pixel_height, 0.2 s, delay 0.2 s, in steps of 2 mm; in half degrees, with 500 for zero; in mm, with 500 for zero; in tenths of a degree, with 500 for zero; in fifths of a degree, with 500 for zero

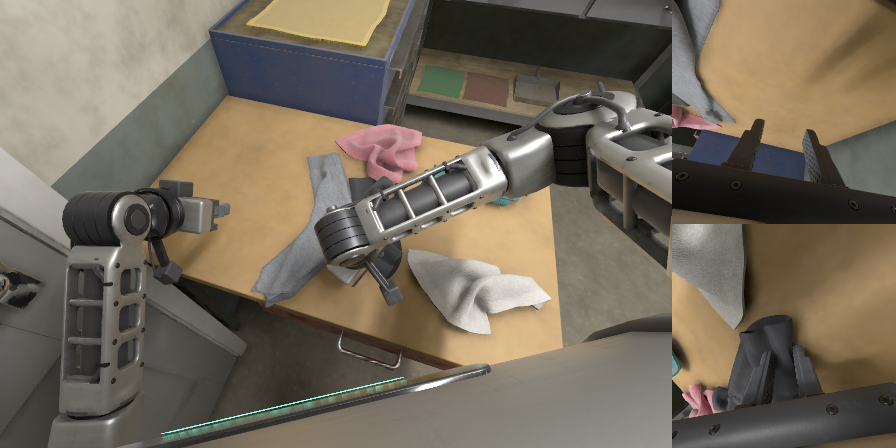R 70 517 253, 29 91 30, -63 42 -65, 23. L -227 433 313, 10 77 63, -99 0 16, 46. Base. Head -12 57. Camera 1339, 0 84 54, 100 0 0

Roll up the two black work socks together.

R372258409500500500485 L208206453 B500500500 E501500
